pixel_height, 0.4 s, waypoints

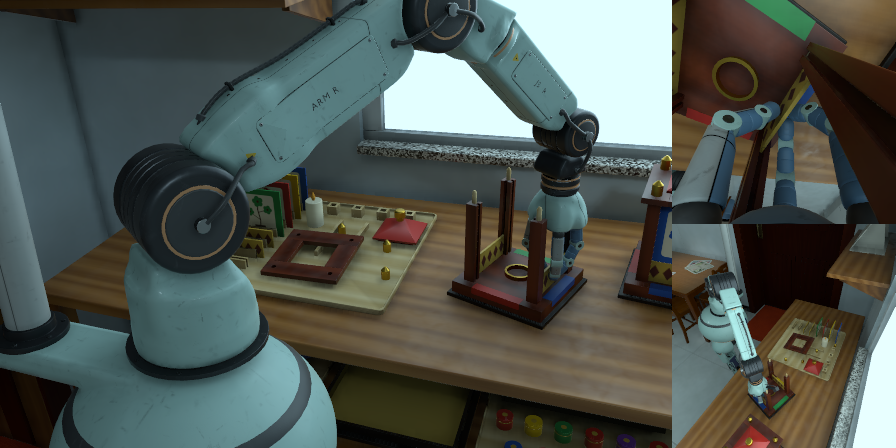R 334 594 970, 0 100 1, 75 0 -67, 9, tips 0 -14 147, 10 7 146, -8 7 146. Base. Camera 660, -3 45 89, 100 6 0

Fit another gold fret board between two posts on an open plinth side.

R551268066500500500519t500492500i508504501m489504500 B500500500
